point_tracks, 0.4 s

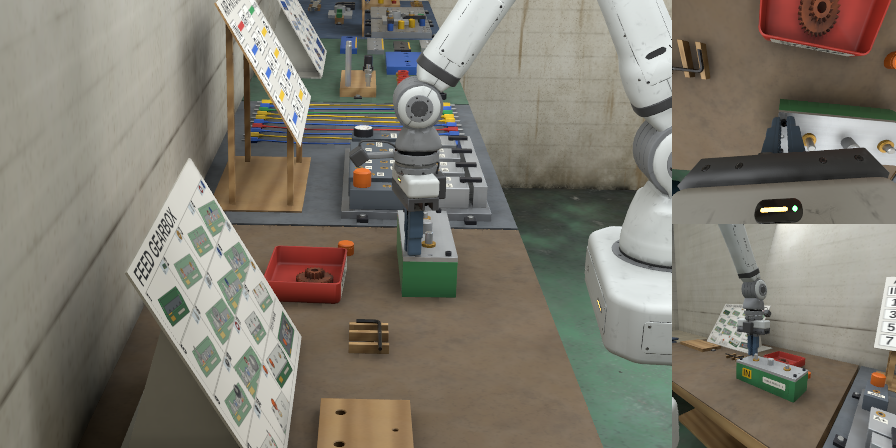R 118 33 1722, -1 94 33, -17 -32 93, 8. Base. Camera 672, 1 -95 -33
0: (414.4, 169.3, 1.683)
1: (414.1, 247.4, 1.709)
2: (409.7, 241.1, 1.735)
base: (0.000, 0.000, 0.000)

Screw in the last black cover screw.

0: (413.1, 169.5, 1.683)
1: (406.1, 246.1, 1.715)
2: (414.9, 243.0, 1.728)
